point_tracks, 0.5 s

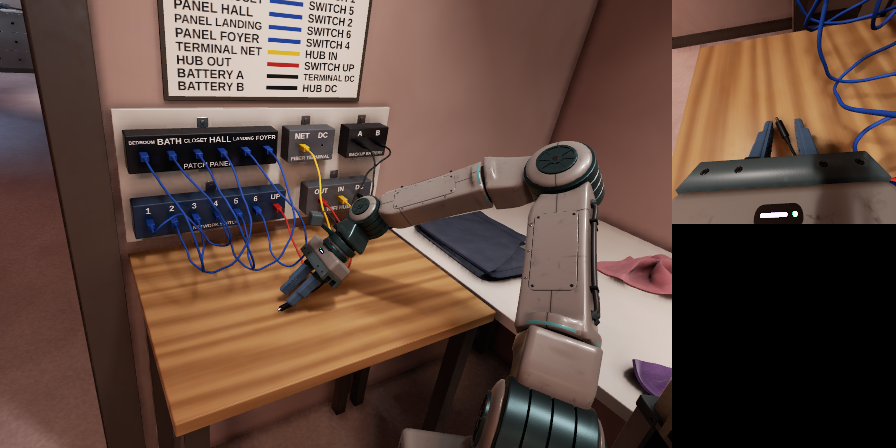R -92 141 865, -72 69 1, -42 -44 79, 30. Base. Camera 555, 11 -89 -45
0: (332.1, 251.5, 0.864)
1: (293.4, 299.8, 0.845)
2: (285.2, 285.7, 0.884)
base: (0.000, 0.000, 0.000)

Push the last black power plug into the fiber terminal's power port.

0: (328.8, 255.8, 0.867)
1: (290.7, 304.4, 0.848)
2: (282.4, 290.2, 0.888)
